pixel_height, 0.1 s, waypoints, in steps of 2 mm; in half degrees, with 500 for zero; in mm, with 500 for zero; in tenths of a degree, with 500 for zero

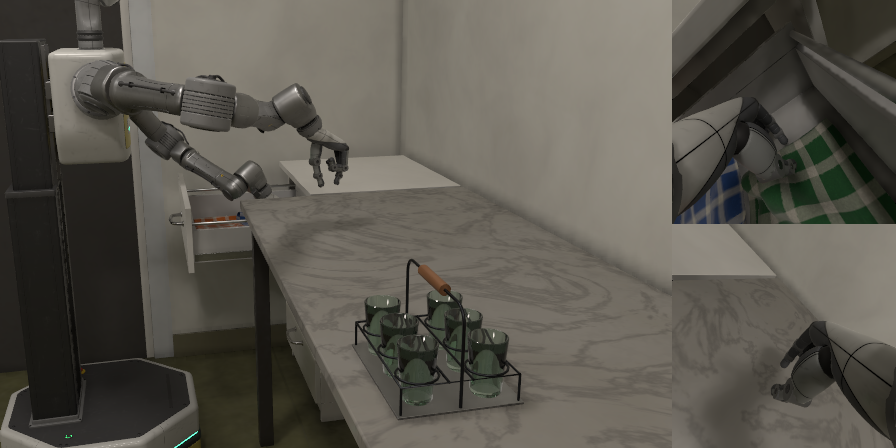R -20 396 1871, 0 100 0, 85 0 53, 17, tips 15 27 134, 16 74 136, 7 47 80, -11 43 71. L -182 692 2386, -4 100 -1, -96 -4 -28, 15, tips 15 -29 134, 17 -72 135, 6 -47 80, -11 -43 71. Base. Camera 1319, 0 26 96, 100 0 0

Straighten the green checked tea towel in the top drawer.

R328179462500500500501t500500500i500501500m500500500r500500500 L281236310500500500502t500501500i500499500m501500500r500500500 B500501500
